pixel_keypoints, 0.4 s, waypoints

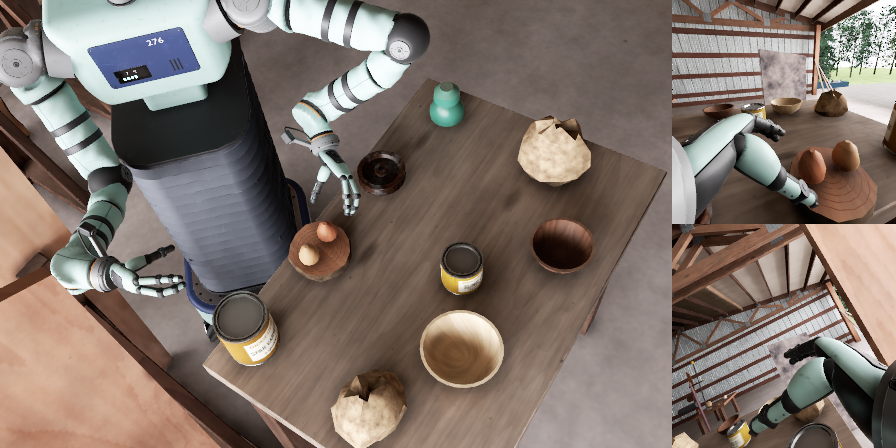R -286 72 1242, 93 -31 18, 33 53 -78, 81, tips 13 -10 103, 18 89 104, 3 90 105. L -10 -41 1497, -18 95 24, -80 -28 53, 81, tips 13 8 104, 18 -86 105, 3 -86 105. Camera 1318, -14 -53 -84

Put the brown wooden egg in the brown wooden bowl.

R271592500334535500342584500 L501414506477488502506503510t500489501i500510500m500511500
